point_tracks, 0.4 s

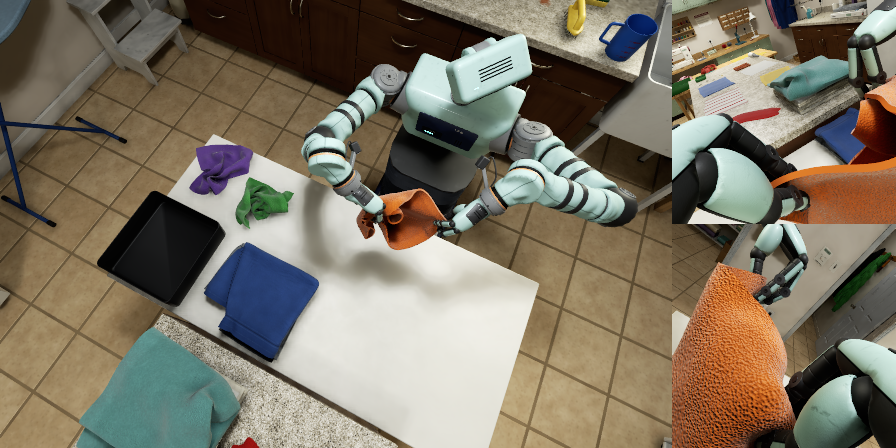R 94 -21 908, 20 40 90, 71 57 -41, 6, tips 9 20 104, 18 38 104, 3 40 106. L 243 -2 891, -46 14 88, 57 -71 41, 0, tips 13 -33 104, 18 -42 105, 3 -42 105. Base. Camera 2014, 1 -37 -93
0: (368.2, 190.3, 0.800)
1: (370.3, 211.1, 0.913)
2: (378.5, 217.1, 0.902)
3: (0.009, 0.020, 0.104)
4: (0.018, 0.038, 0.104)
5: (0.003, 0.040, 0.106)
10: (478.8, 214.0, 0.785)
11: (440.4, 219.1, 0.895)
12: (436.5, 225.1, 0.887)
13: (0.013, -0.033, 0.104)
14: (0.018, -0.042, 0.105)
15: (0.003, -0.042, 0.105)
base: (0.000, 0.000, 0.000)

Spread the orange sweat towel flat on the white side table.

0: (369.7, 189.7, 0.801)
1: (373.8, 210.8, 0.912)
2: (379.4, 216.1, 0.904)
3: (0.018, 0.062, 0.084)
4: (0.013, 0.014, 0.088)
5: (0.005, 0.025, 0.097)
10: (479.3, 191.3, 0.743)
11: (445.7, 210.6, 0.853)
12: (442.5, 217.1, 0.844)
13: (0.018, -0.071, 0.080)
14: (0.014, -0.016, 0.090)
15: (0.005, -0.028, 0.097)
